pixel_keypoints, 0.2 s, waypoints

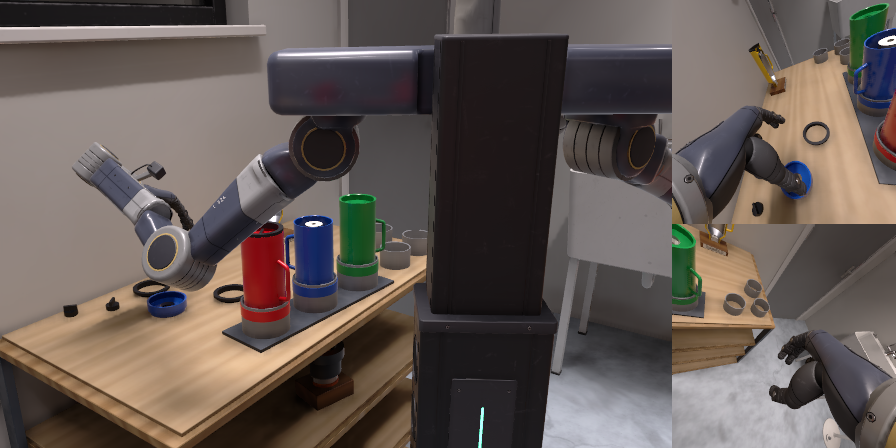R 402 -85 1322, 1 95 31, -22 -30 93, 43, tips 15 17 124, 24 76 125, 6 76 125, -10 40 66, -22 39 59. L -345 27 1294, 27 90 35, -27 42 -86, 96, tips 15 10 124, 24 -104 125, 7 -104 125, -10 -40 66, -21 -39 60. Base. Camera 615, -1 -95 -31

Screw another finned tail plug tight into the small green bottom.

R686359500690447498674435502t500500500i500500500m500500500r500500500l501500500 L296453498305548497327512501t500500500i500500500m500500500r500500500l500500501 B500500500
